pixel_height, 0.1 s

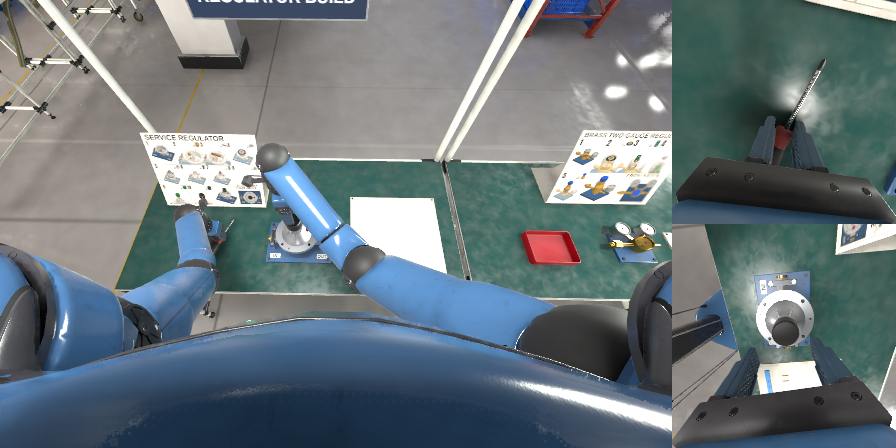R -143 680 393, 0 100 0, -8 0 100, 72. L -460 926 411, 0 99 13, 100 0 -4, 26. Base. Camera 942, 0 89 45, 100 0 0

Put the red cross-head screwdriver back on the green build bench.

R288208262 L218236016500500500518 B500500500
